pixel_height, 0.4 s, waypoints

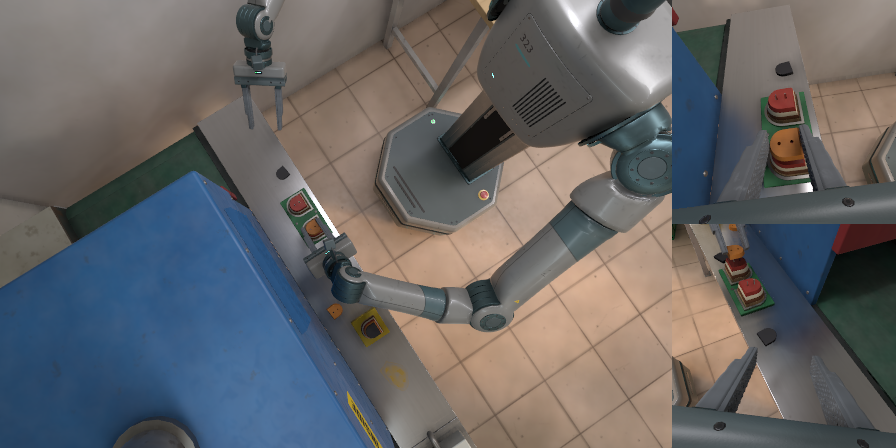R -191 1008 382, -3 73 -69, -100 0 4, 68. L -59 1053 92, -38 72 58, 84 0 54, 40. Base. Camera 1143, 1 100 10, 100 -1 0

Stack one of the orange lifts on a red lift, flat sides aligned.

R265123135 L311227078500500500490 B500500500
